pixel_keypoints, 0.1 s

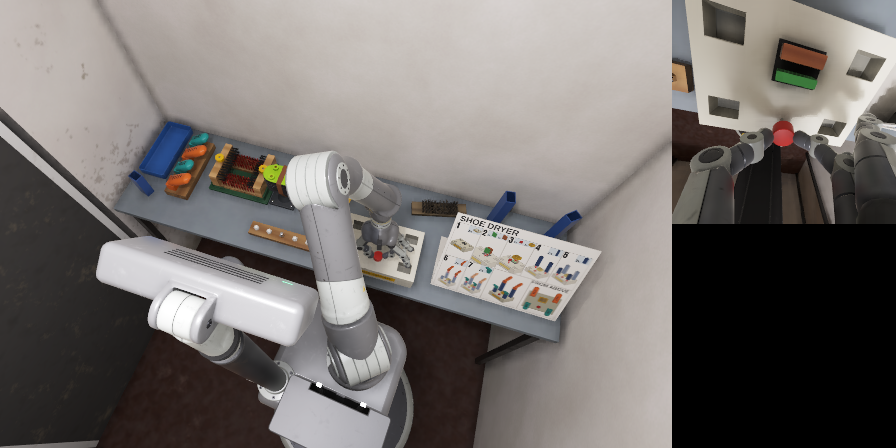R 139 97 1335, 5 59 80, 99 6 -10, 24, tips 0 -26 175, 30 103 173, 0 22 177, -30 94 176. Base. Camera 1368, -1 -44 -90

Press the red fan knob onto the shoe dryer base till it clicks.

R543514508537545507545545508t500529487i500505497m500458478r500500500
